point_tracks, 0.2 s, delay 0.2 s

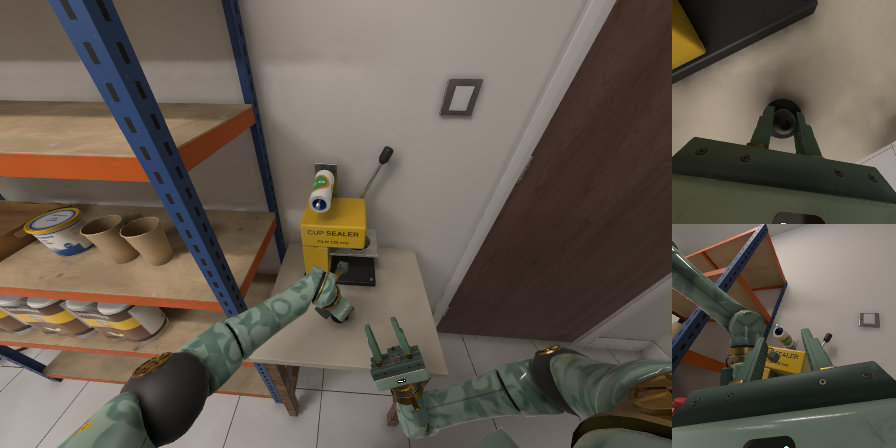R 98 223 481, -38 -92 -5, 91 -37 -19, 48. L 13 253 663, 26 55 79, 72 44 -54, 27. Base. Head -22 38. Camera 647, 0 -79 -62
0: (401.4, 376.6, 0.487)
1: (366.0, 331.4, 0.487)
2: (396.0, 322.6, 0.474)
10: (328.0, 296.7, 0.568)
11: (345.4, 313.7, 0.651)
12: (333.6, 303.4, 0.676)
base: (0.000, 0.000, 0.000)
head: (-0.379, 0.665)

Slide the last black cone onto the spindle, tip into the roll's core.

0: (401.3, 376.5, 0.487)
1: (366.0, 331.4, 0.487)
2: (396.0, 322.6, 0.474)
10: (328.0, 293.5, 0.558)
11: (342.0, 308.1, 0.648)
12: (337.0, 303.7, 0.658)
head: (-0.378, 0.665)
